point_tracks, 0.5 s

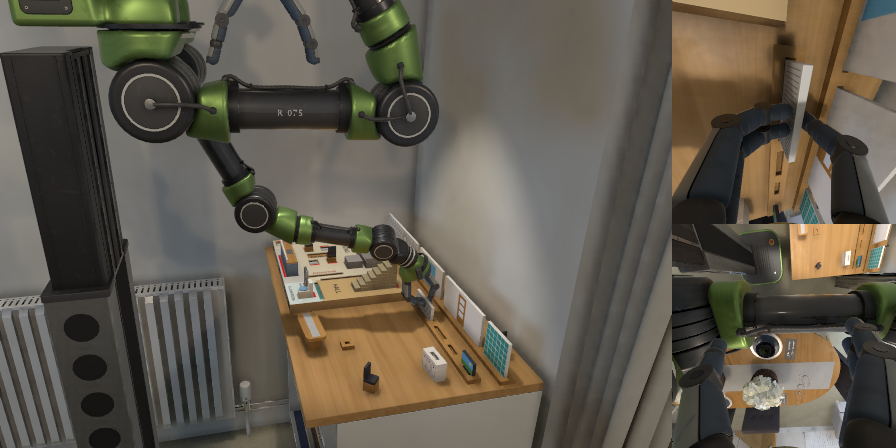R -107 -254 753, -1 93 37, 97 -8 21, 126, tips 0 -75 146, 12 74 147, -12 74 147. L 245 224 1445, 24 88 42, 95 -31 10, 4, tips 0 21 146, 12 0 137, -12 0 137. Base. Camera 1636, 1 -93 -37
0: (259.2, -37.6, 0.708)
1: (212.7, 52.8, 0.738)
2: (311.3, 52.4, 0.769)
3: (0.000, -0.075, 0.146)
4: (0.012, 0.074, 0.147)
5: (-0.012, 0.074, 0.147)
10: (413.4, 266.0, 1.395)
11: (424.6, 300.0, 1.446)
12: (416.9, 302.6, 1.444)
13: (0.000, 0.021, 0.146)
14: (0.012, 0.000, 0.137)
15: (-0.012, 0.000, 0.137)
base: (0.000, 0.000, 0.000)

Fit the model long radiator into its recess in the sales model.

0: (259.2, -37.6, 0.709)
1: (212.6, 52.8, 0.738)
2: (311.2, 52.4, 0.769)
10: (410.3, 252.5, 1.381)
11: (420.7, 287.2, 1.434)
12: (414.3, 289.6, 1.431)
13: (0.000, 0.010, 0.142)
14: (0.012, 0.008, 0.132)
15: (-0.012, 0.008, 0.132)
